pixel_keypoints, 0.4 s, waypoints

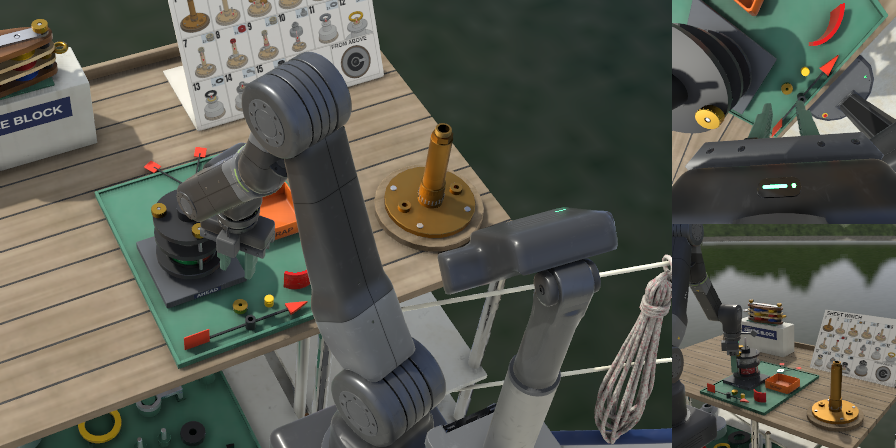R -162 69 1848, -7 65 76, 92 33 -20, 34. Base. Camera 1580, 6 -65 -76

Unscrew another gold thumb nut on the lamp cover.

R392444478388501485397537473 B500500500
